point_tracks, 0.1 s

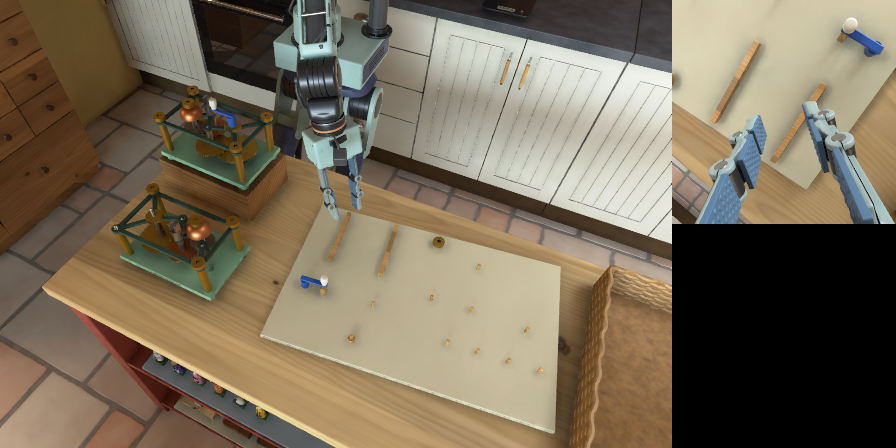R 18 -42 970, 16 75 64, -88 41 -25, 41. Base. Camera 1703, 1 -63 -77
0: (334.3, 155.0, 0.893)
1: (356.2, 197.3, 0.978)
2: (331.0, 208.7, 0.963)
base: (0.000, 0.000, 0.000)

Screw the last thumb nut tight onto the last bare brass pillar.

0: (362.7, 161.8, 0.909)
1: (382.7, 201.5, 0.995)
2: (360.6, 215.3, 0.975)
